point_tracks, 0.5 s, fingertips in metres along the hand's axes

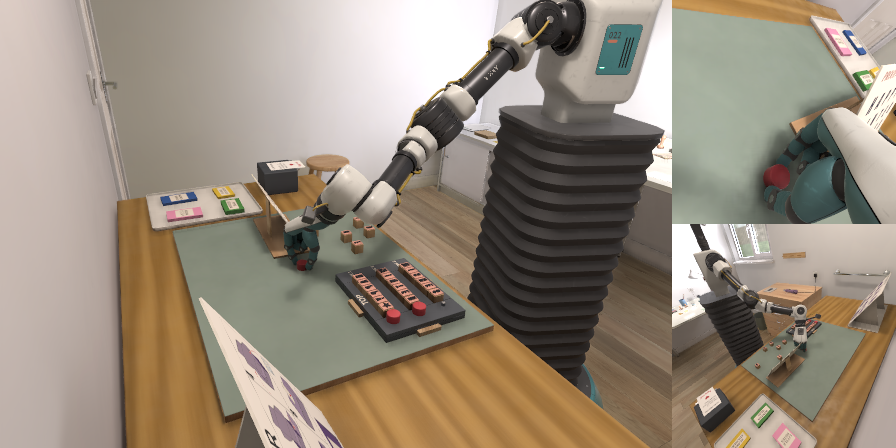R -76 84 974, -1 90 43, -84 -25 48, 11, tips 15 27 124, 15 63 125, 6 43 73, -10 40 65, -21 39 59. Base. Camera 534, 2 -90 -44
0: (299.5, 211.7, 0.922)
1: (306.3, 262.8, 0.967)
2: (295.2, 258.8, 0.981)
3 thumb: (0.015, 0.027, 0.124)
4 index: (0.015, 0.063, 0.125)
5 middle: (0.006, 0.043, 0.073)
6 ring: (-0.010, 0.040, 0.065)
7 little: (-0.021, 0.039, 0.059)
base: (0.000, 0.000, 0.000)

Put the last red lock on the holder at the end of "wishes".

0: (302.0, 196.1, 0.902)
1: (306.8, 248.3, 0.949)
2: (299.4, 245.9, 0.959)
3 thumb: (0.016, 0.040, 0.120)
4 index: (0.017, 0.052, 0.121)
5 middle: (0.006, 0.043, 0.067)
6 ring: (-0.010, 0.040, 0.059)
7 little: (-0.021, 0.039, 0.055)
